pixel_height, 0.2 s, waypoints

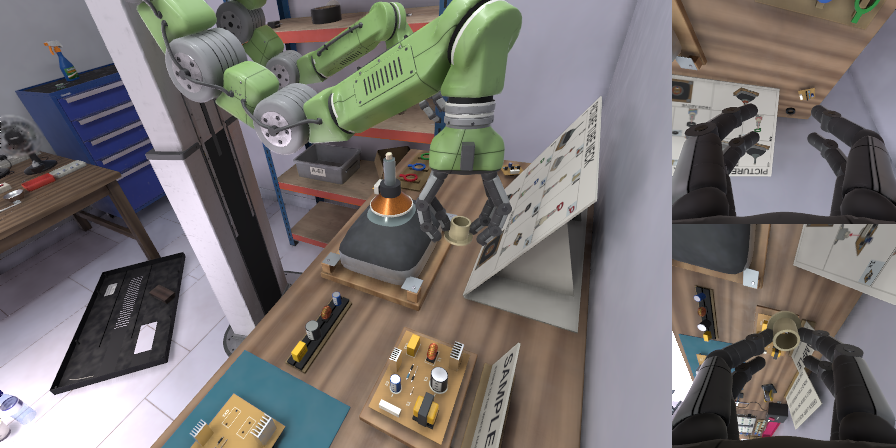R 138 331 406, -6 98 -20, 96 0 -26, 22, tips 18 -17 146, 18 21 148, -18 31 147, -18 -31 147. L 238 329 900, 53 82 -19, 36 -2 93, 59, tips 18 38 147, 18 -37 147, -18 -38 146, -18 38 147. Base. Camera 557, -8 59 80, 99 13 0

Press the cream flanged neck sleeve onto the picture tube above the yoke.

R453225230500500499487t500512495i500483494m500500500r500500500 L441106232500500500499t500500500i500500500m500500501r500500501 B446525393
